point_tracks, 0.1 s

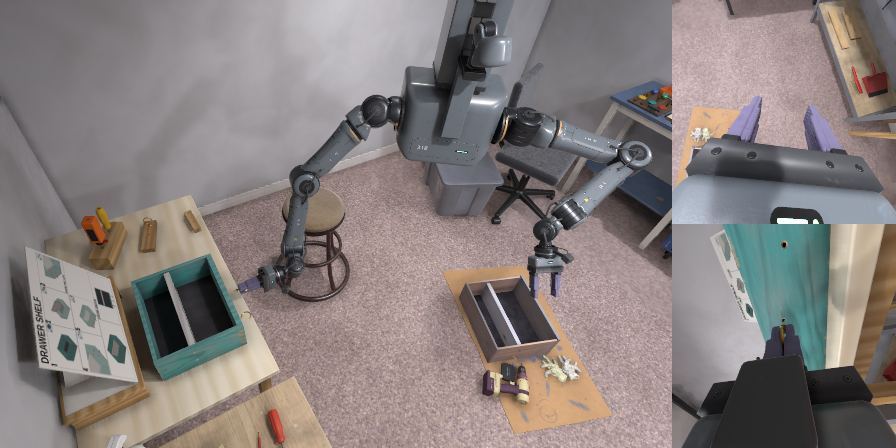R -337 232 1506, -87 33 -37, -5 69 73, 7. L 678 225 1363, 3 99 12, -99 4 -12, 60. Base. Camera 2222, 5 -69 -72
0: (272.1, 274.9, 1.550)
1: (240.9, 285.2, 1.496)
2: (241.7, 289.6, 1.516)
10: (544.5, 255.9, 1.349)
11: (531.8, 292.9, 1.358)
12: (554.9, 291.4, 1.368)
base: (0.000, 0.000, 0.000)

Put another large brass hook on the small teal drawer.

0: (270.0, 276.4, 1.545)
1: (238.6, 287.2, 1.494)
2: (239.2, 290.5, 1.508)
